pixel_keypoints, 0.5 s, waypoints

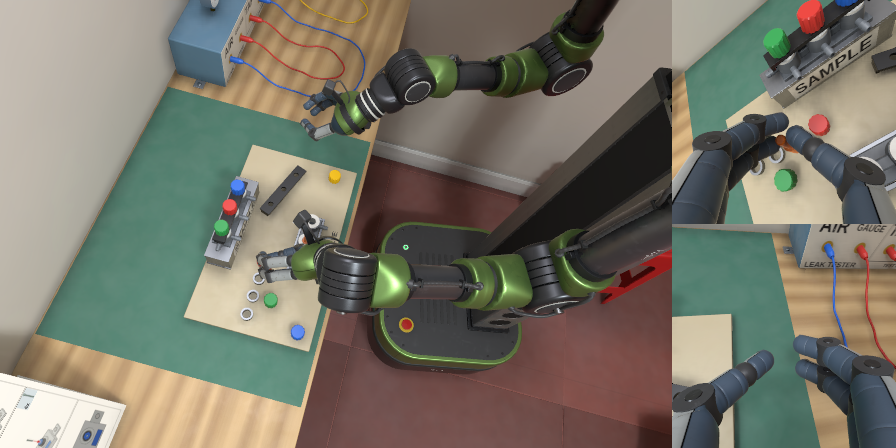R -54 -226 970, -72 -12 68, 36 -90 22, 16, tips 0 -17 146, 12 16 147, -12 16 147. L -118 64 820, -78 6 63, 57 -35 74, 1, tips 0 10 146, 12 -5 146, -12 -10 147. Camera 880, 11 -42 -90

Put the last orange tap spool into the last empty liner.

R516334500469351499478325501t500500500i500500500m500500500 L529467566478474555473478560t500498499i500500500m500503499
